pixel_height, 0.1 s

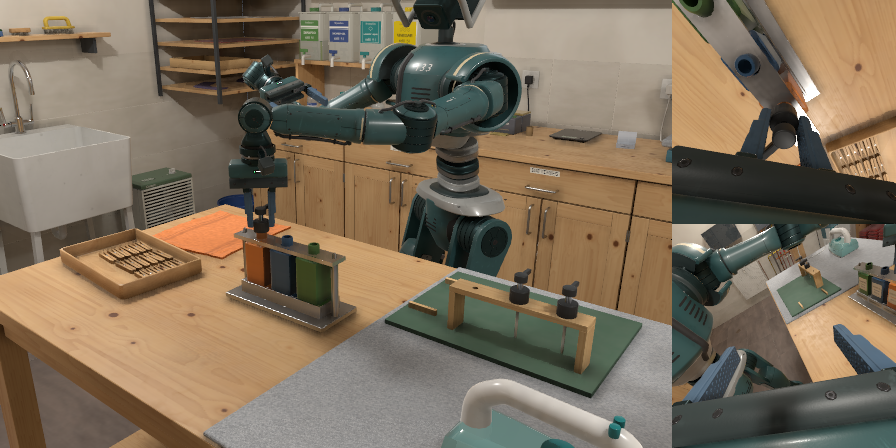R -79 249 1578, 65 32 -69, -76 22 -62, 110. L -153 406 1171, 0 100 1, -100 0 -7, 31. Base. Camera 565, 0 33 94, 100 1 0

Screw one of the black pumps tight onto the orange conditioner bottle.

R304108316 L260223152500500500491 B500500500
